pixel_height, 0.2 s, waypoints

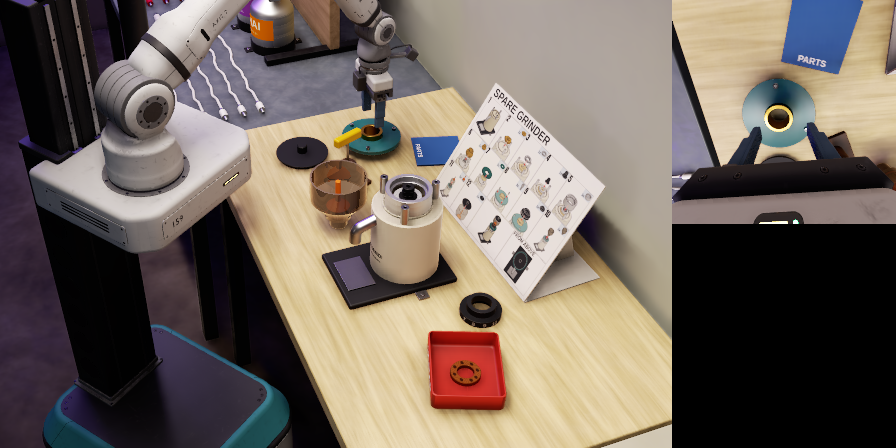R 86 1250 1874, 0 100 0, 35 -1 -94, 64. Base. Camera 1343, 0 64 76, 100 0 0

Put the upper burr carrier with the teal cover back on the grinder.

R371118074501500500500 B500500500
